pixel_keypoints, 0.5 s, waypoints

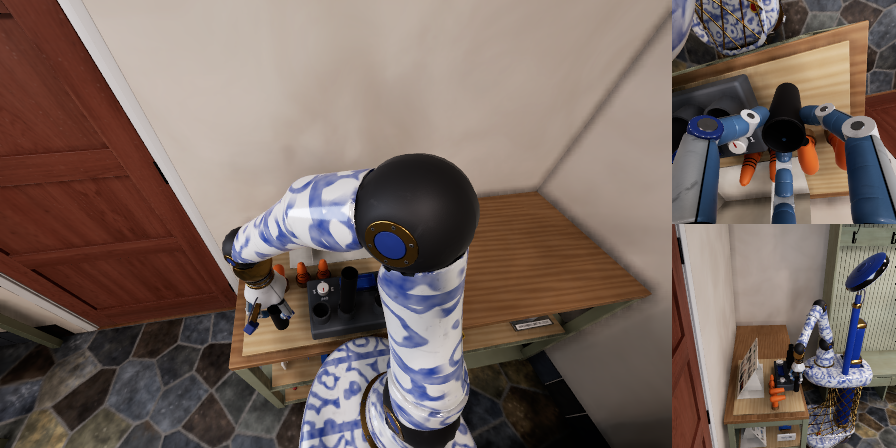R -150 212 620, 4 68 73, -82 -40 42, 34, tips 0 -25 146, 22 13 146, -21 12 146. Base. Camera 779, 0 -69 -73

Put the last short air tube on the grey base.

R465560448477611452466597448t500515494i480489490m519490490 B500500500
